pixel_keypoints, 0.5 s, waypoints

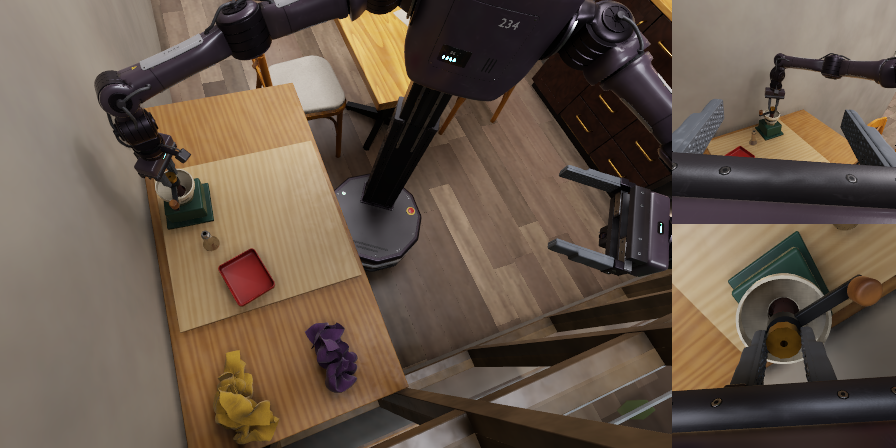R -454 -129 919, -11 39 91, -21 89 -41, 30. L 324 -22 474, -93 -34 11, 36 -87 34, 110. Base. Camera 1852, 11 -39 -91

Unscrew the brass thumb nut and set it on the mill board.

R317389499332425490337432509 L815519501733419501721537501 B500500500
